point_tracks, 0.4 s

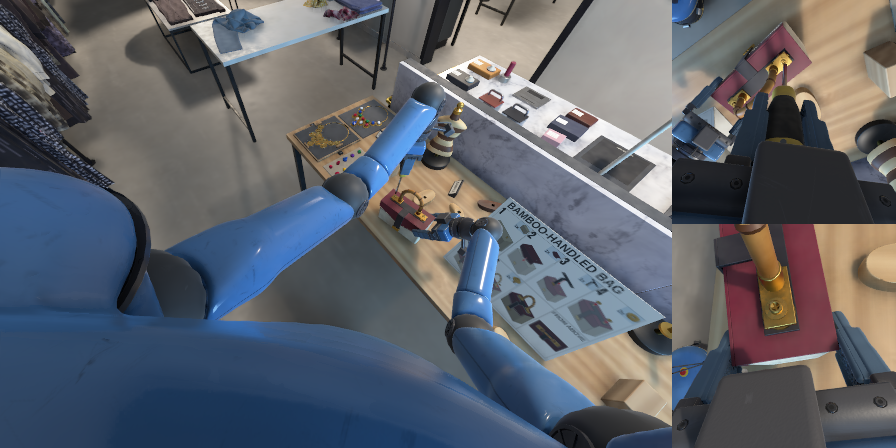R 319 4 893, -50 -6 87, 70 -62 36, 83. L 217 -181 773, 0 50 87, 10 -86 50, 30. Base. Head 18 60. Camera 1719, 0 -50 -87
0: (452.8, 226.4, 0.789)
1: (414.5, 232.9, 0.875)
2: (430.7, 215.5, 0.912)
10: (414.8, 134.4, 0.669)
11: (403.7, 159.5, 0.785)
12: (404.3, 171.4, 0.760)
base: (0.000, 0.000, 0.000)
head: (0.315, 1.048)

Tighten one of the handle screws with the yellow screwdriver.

0: (452.9, 226.5, 0.789)
1: (414.9, 232.5, 0.876)
2: (430.4, 215.9, 0.911)
10: (415.5, 135.7, 0.670)
11: (402.8, 164.3, 0.779)
12: (406.5, 168.6, 0.769)
head: (0.313, 1.047)
